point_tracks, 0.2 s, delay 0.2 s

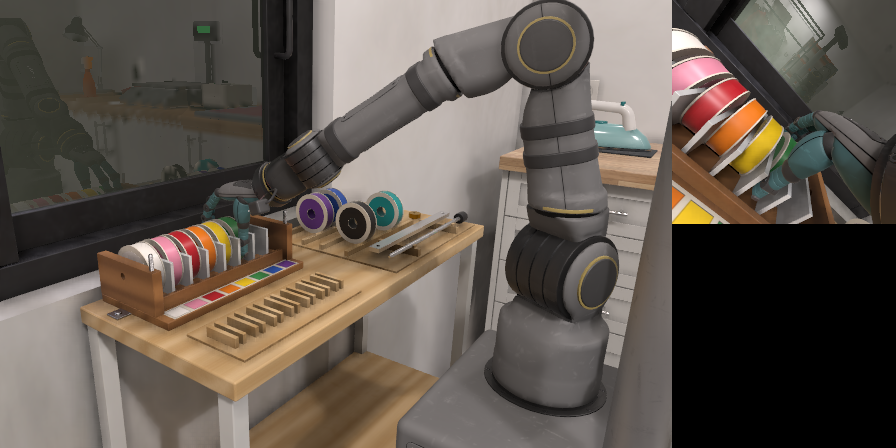R -174 16 858, -31 82 48, -75 -52 41, 71, tips 13 -5 105, 17 79 106, 4 79 105. Base. Camera 322, 2 -95 -30
0: (241.6, 166.2, 0.801)
1: (244.1, 248.8, 0.839)
2: (205.0, 218.0, 0.877)
3: (0.013, -0.005, 0.105)
4: (0.017, 0.079, 0.106)
5: (0.004, 0.079, 0.105)
base: (0.000, 0.000, 0.000)

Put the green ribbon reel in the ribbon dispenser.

0: (249.3, 143.4, 0.789)
1: (253.1, 229.3, 0.826)
2: (210.4, 197.2, 0.866)
3: (0.013, -0.007, 0.104)
4: (0.018, 0.082, 0.106)
5: (0.004, 0.083, 0.105)
